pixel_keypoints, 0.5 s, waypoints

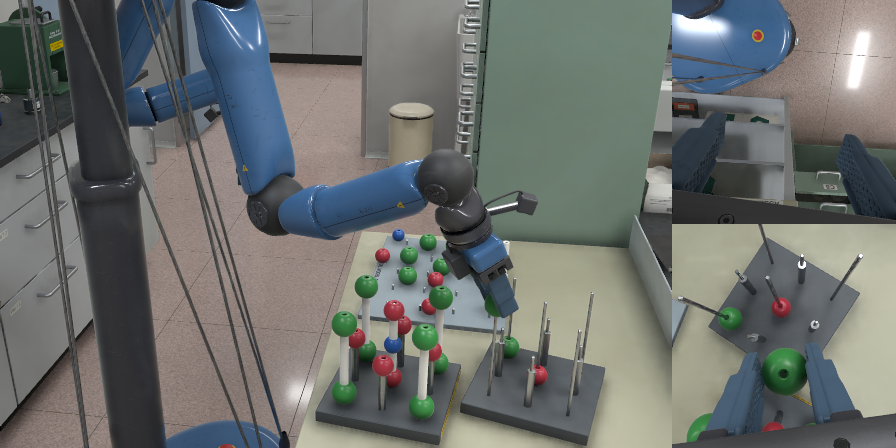R 238 109 1154, 42 76 49, 32 38 -87, 37. L -186 -116 1772, 0 91 40, 27 -39 88, 94. Base. Camera 761, 0 -91 -41

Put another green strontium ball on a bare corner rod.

R629602533648676529665702534 B500500500
